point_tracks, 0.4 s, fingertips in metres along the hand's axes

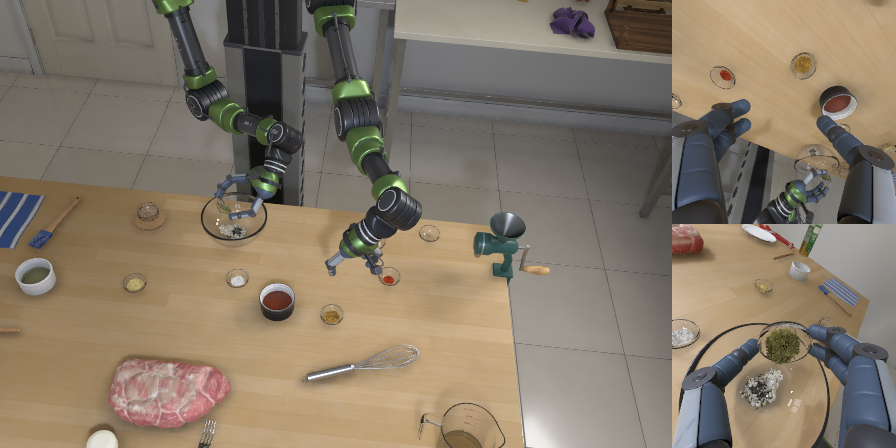R -289 -52 1767, -85 53 4, -52 -84 17, 52, tips 0 -35 145, 12 34 146, -12 35 146. L 34 96 1557, -15 48 87, -90 30 -32, 73, tips 0 46 145, 12 -44 147, -12 -45 147. Base. Camera 1412, 5 -67 -74
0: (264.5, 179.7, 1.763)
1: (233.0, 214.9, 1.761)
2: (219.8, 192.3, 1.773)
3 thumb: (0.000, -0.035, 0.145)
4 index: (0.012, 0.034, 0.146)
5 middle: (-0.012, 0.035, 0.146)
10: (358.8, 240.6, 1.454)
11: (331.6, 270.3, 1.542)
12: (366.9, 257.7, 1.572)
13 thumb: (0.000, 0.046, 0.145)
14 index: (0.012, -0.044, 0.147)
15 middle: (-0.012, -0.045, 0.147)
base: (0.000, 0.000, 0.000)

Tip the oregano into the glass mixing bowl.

0: (273.4, 188.7, 1.813)
1: (235.2, 205.8, 1.751)
2: (228.9, 186.6, 1.767)
3 thumb: (0.000, -0.027, 0.144)
4 index: (0.012, 0.027, 0.145)
5 middle: (-0.012, 0.027, 0.145)
10: (358.8, 240.7, 1.454)
11: (331.5, 270.4, 1.542)
12: (367.1, 257.7, 1.573)
13 thumb: (0.000, 0.047, 0.145)
14 index: (0.012, -0.045, 0.147)
